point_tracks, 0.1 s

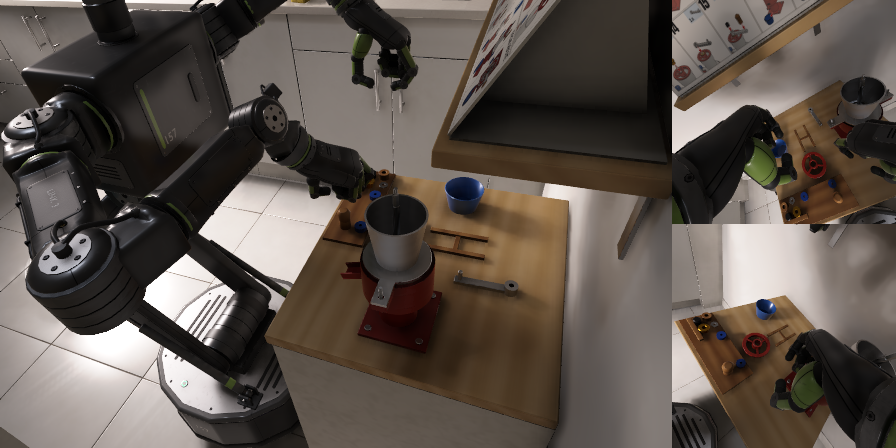R 9 -53 805, 8 59 81, 99 -16 2, 19, tips 17 23 107, 17 71 108, 6 44 75, -10 40 66, -21 39 60. L 77 -221 763, 3 83 55, -93 -18 33, 15, tips 17 -26 107, 17 -68 108, 6 -43 74, -10 -40 66, -21 -39 60. Base. Camera 686, -10 -73 -68
0: (334.6, 143.2, 0.709)
1: (328.9, 194.7, 0.805)
2: (350.8, 191.2, 0.806)
3: (0.017, 0.023, 0.107)
4: (0.017, 0.071, 0.108)
5: (0.006, 0.044, 0.075)
6: (-0.010, 0.040, 0.066)
7: (-0.021, 0.039, 0.060)
10: (383.3, 11.3, 0.697)
11: (371.5, 89.0, 0.769)
12: (391.9, 90.7, 0.757)
13: (0.017, -0.026, 0.107)
14: (0.017, -0.068, 0.108)
15: (0.006, -0.043, 0.074)
16: (-0.010, -0.040, 0.066)
17: (-0.021, -0.039, 0.060)
base: (0.000, 0.000, 0.000)

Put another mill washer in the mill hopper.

0: (347.1, 142.5, 0.760)
1: (339.8, 191.6, 0.855)
2: (359.1, 187.4, 0.858)
3: (0.017, 0.025, 0.106)
4: (0.017, 0.069, 0.107)
5: (0.006, 0.044, 0.074)
10: (384.0, 10.7, 0.696)
11: (372.0, 88.4, 0.768)
12: (392.6, 90.2, 0.757)
13: (0.017, -0.025, 0.107)
17: (-0.021, -0.039, 0.059)
